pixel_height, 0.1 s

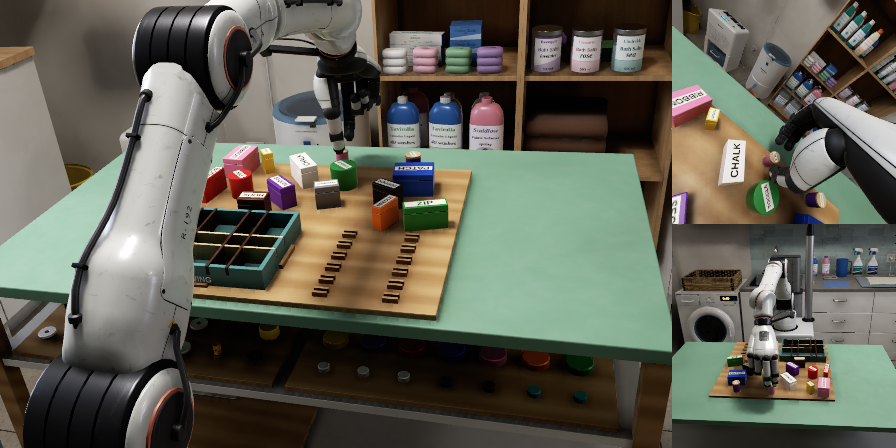R -32 478 1228, 1 100 0, 13 0 99, 40, tips 21 36 177, 34 96 178, 9 97 178, -14 57 94, -30 56 84. Base. Camera 559, -4 47 88, 100 8 0

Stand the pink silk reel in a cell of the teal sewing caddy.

R340138077500500500497t500503500i500498500m500497500r500500499l500500500 B500500500
